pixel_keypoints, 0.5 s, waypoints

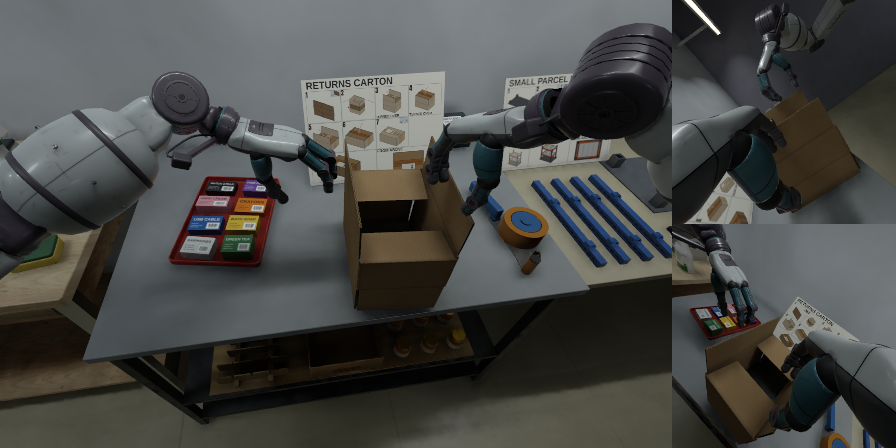R 197 -57 554, -8 70 71, -41 -67 62, 62, tips 22 19 153, 29 102 154, 6 101 154. L -63 -68 648, 34 61 72, -94 25 23, 75, tips 21 -10 154, 30 -106 154, 5 -105 154. Base. Head -8 49. Camera 755, 0 -66 -75

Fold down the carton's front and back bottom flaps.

R700347623656450589636409581t500500500i500495500m500495500 L439375499447456498489438500t500500500i500501500 B500500500
